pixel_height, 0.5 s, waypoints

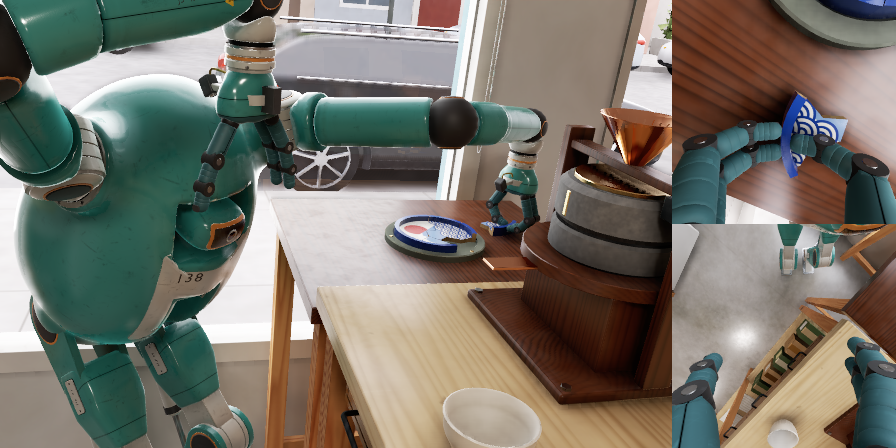R -92 266 798, 0 100 0, 59 0 81, 126, tips 0 -75 146, 12 74 147, -12 74 147. L 425 503 1358, 0 100 0, -67 0 75, 6, tips 0 14 130, 12 -10 131, -12 -9 131. Base. Camera 513, 3 36 93, 100 -9 0

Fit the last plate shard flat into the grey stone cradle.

R244186246 L509216042500499499494t500492495i500508497m500506496 B500500500
